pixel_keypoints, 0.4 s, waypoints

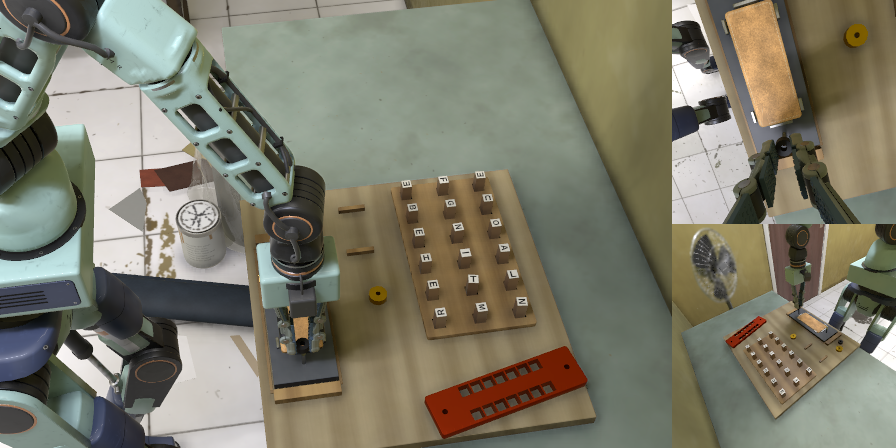R -45 153 1241, 0 62 78, 99 -11 9, 17. Base. Camera 1162, 0 -62 -78

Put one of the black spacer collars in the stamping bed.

R463603511459679511473676509
